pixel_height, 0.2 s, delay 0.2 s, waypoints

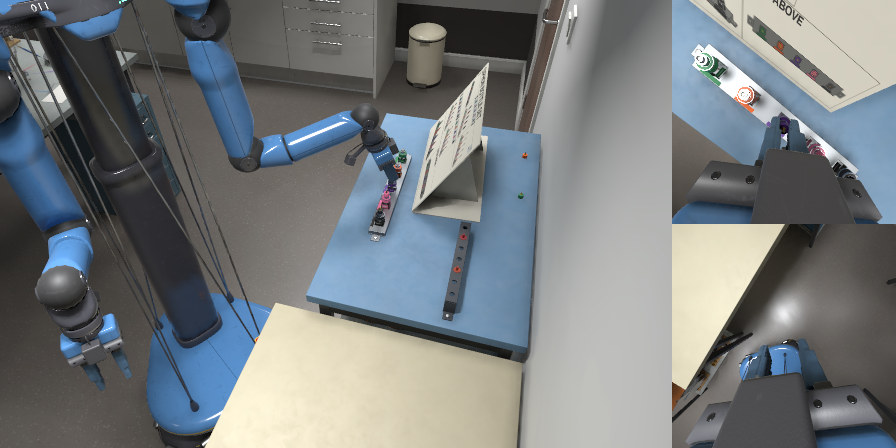R -470 879 480, 12 97 -22, -88 0 -47, 40. L 122 941 1132, 35 93 8, 21 0 -98, 14. Base. Camera 1067, -3 71 71, 100 4 0

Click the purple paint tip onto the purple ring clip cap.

R113375187 L392174125495500523486 B500500500
